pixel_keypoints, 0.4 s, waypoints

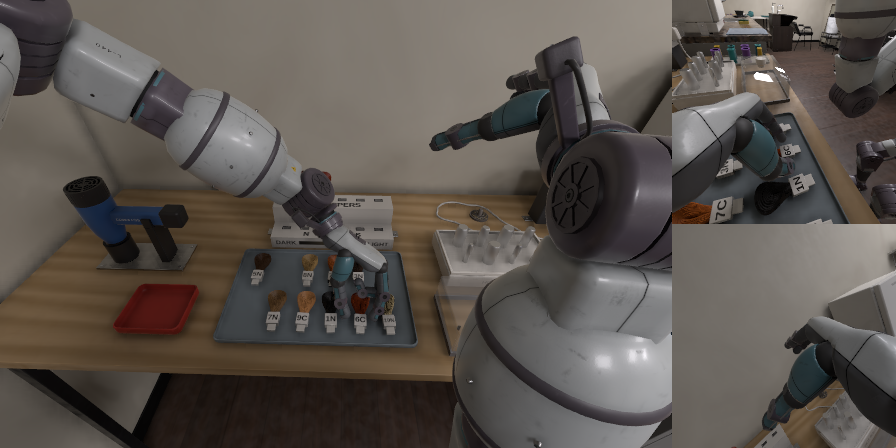R 195 -147 398, -36 -23 90, 80 -57 18, 119, tips 21 -14 152, 30 130 154, 6 130 155. L 46 171 595, -5 99 12, -100 -6 3, 19, tips 21 -31 154, 22 -86 155, 9 -54 93. Camera 540, 0 -78 -63

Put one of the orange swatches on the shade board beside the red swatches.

R745315501607373501681295500t500500500 L526541504511628504533630504t500500499i500500500m500500499
